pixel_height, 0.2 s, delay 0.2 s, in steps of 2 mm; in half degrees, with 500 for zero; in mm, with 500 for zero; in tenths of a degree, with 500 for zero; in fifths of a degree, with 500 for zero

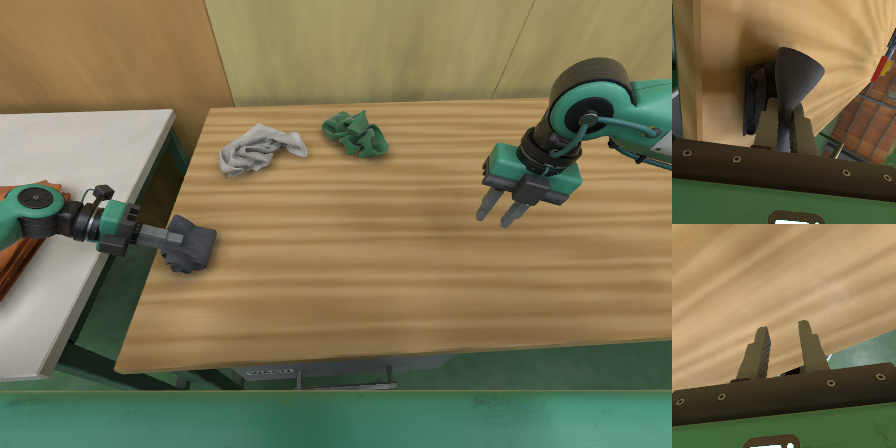R 268 386 317, -8 100 0, 95 8 -32, 30. L -326 494 338, 81 58 10, 57 -82 7, 12. Base. Head 0 52. Camera 1337, 0 79 61, 100 0 0

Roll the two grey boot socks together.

R493215476 L175239425500500500515 B500500500 E500500
